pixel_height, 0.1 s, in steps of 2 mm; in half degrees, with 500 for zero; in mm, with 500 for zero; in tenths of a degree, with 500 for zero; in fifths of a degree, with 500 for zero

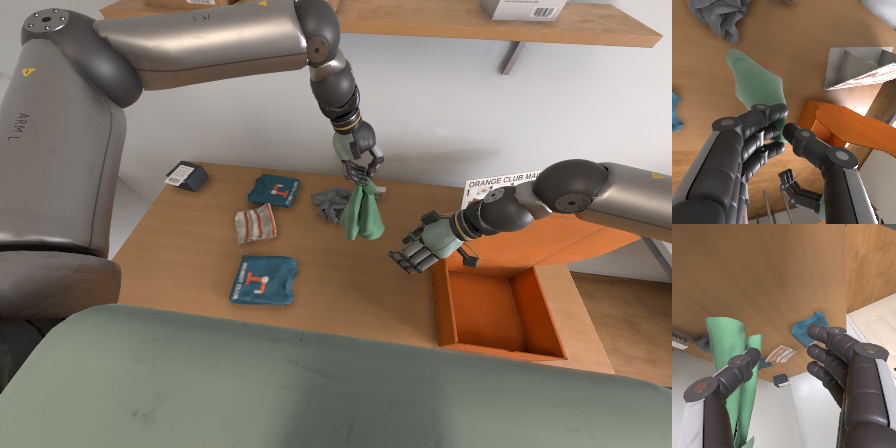R 169 504 246, -50 86 10, -47 -17 -87, 50, tips 0 -35 145, 23 33 147, 0 33 147, -23 33 147. L 76 410 414, 35 94 2, 93 -35 8, 0, tips 0 7 143, 23 -5 145, 0 -11 146, -23 -5 144. Base. Head 7 57. Camera 1630, 0 84 54, 100 0 0

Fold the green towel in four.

R405251561508491511501t500500500i500500500m500500500r500500500 L359172617498493495499t500496498i500500500m500506498r500500500 B500500500 E500500
